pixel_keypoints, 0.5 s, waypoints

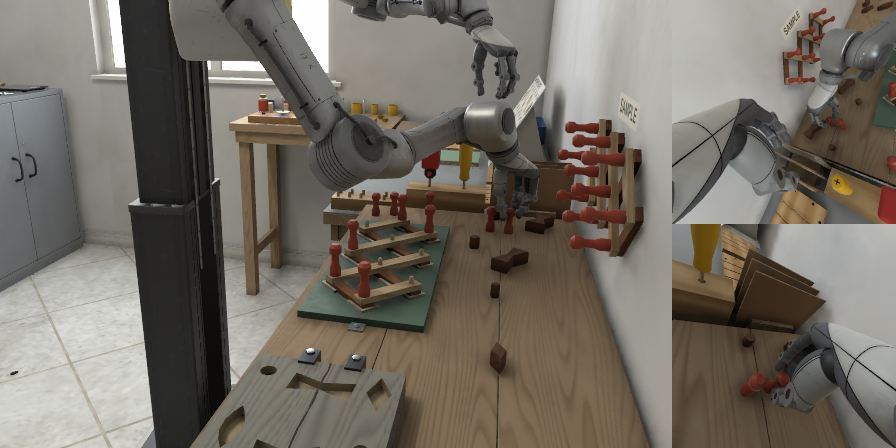R 371 -26 1293, 0 95 33, 80 -19 57, 24, tips 15 30 134, 26 71 135, 7 70 135, -11 44 71. L 359 -308 1406, 0 95 33, -60 -26 76, 46, tips 13 -20 134, 26 -82 135, 6 -81 135, -11 -43 71. Camera 1275, 0 -95 -33

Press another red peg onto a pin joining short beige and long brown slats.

R676405502667489507674486498t501510499i499490499m500492499r500500500 L657220500643298498663302502t500500500i500500500m500500500r500500499
